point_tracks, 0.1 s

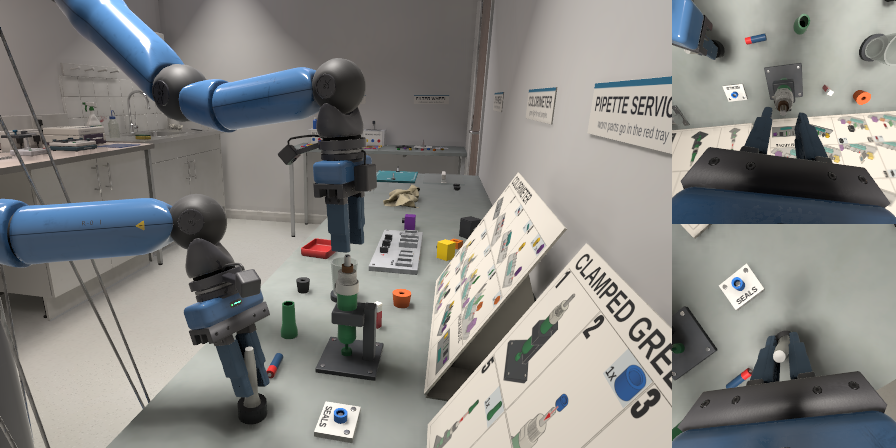R -114 210 584, 31 95 1, -62 21 -76, 18. L 18 24 669, 6 97 24, 51 -24 83, 34. Base. Camera 414, 0 -96 -28
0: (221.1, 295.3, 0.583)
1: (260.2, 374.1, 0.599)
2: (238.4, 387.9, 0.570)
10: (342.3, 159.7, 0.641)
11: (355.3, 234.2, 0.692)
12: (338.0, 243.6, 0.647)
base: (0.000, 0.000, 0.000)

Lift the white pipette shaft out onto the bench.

0: (221.4, 296.2, 0.583)
1: (266.9, 370.8, 0.608)
2: (231.2, 393.4, 0.561)
10: (342.5, 168.8, 0.643)
11: (355.4, 242.4, 0.694)
12: (337.9, 252.3, 0.650)
